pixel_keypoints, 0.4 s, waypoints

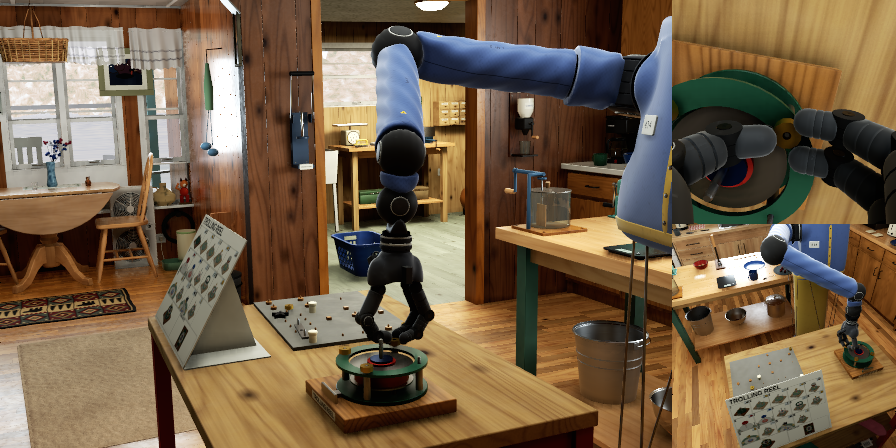R 110 224 1430, -1 99 14, 89 -5 45, 10, tips 0 -17 158, 15 16 161, -15 15 159. Base. Camera 1396, -3 -99 -17

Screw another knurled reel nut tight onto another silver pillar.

R559583497551673507562675493t500504498i500496498m500498499 B500500500
